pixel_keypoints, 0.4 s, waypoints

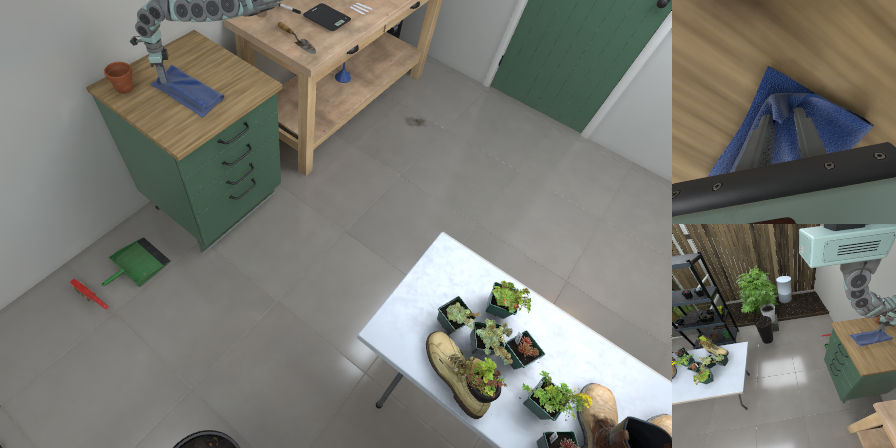R -771 -654 1977, -8 55 83, -16 -83 54, 26. Base. Camera 2268, 7 -55 -83

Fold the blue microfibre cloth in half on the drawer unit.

R321242497328285493328270500 B501500500
